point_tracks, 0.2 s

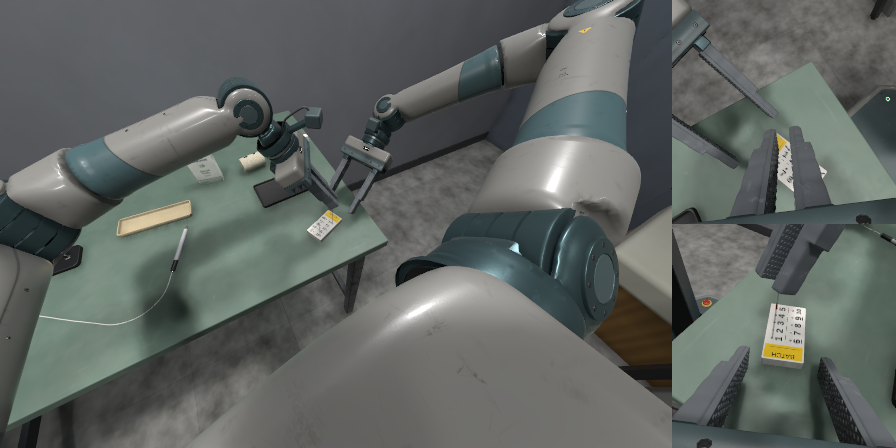R 12 -60 615, -49 86 17, -78 -51 37, 71. L -10 -57 530, 49 46 74, 10 81 -58, 13. Camera 1311, 0 -58 -82
0: (361.6, 161.6, 0.595)
1: (352.8, 209.2, 0.598)
2: (326.8, 193.4, 0.632)
10: (299.6, 165.9, 0.442)
11: (331.2, 204.2, 0.520)
12: (330.0, 193.8, 0.539)

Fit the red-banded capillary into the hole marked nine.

0: (358.8, 166.8, 0.598)
1: (350.1, 214.1, 0.602)
2: (324.4, 198.1, 0.635)
10: (300.7, 170.4, 0.449)
11: (331.8, 207.5, 0.528)
12: (330.5, 197.1, 0.547)
